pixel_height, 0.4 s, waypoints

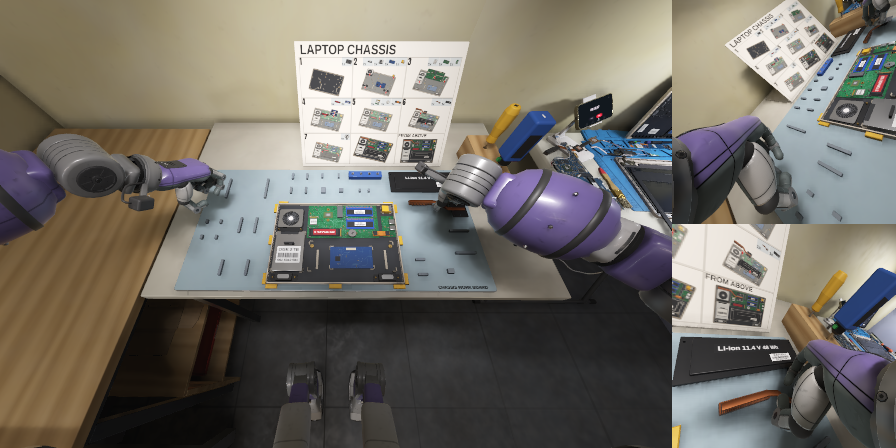R 276 481 343, -5 100 4, 69 0 72, 7, tips 18 31 106, 18 63 108, 7 44 74, -10 40 66. L -291 429 312, 0 100 0, -50 0 -87, 11, tips 18 -28 106, 17 -66 108, 6 -44 74, -10 -40 66. Base. Head 0 60. Camera 511, 0 87 50, 100 0 0

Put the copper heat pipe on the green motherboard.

R439205015500500500501t500500500i500500500m500500500r500500500 L211199083500500500501t500500500i500500501m499500500r500500500 B500500500 E500500
